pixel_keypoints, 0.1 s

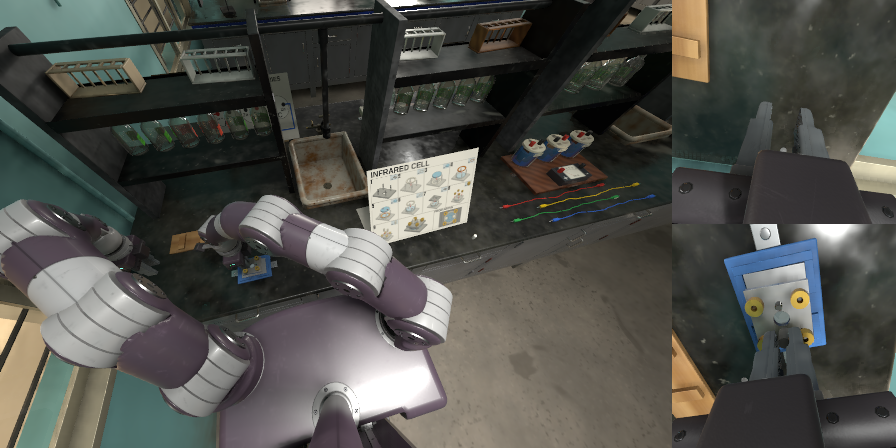R -314 135 771, -1 53 85, 23 83 -51, 10. L -584 138 710, 1 54 84, 26 81 -53, 24. Base. Camera 786, 0 -54 -84

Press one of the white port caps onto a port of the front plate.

R396535507409554503409562510 L286538500
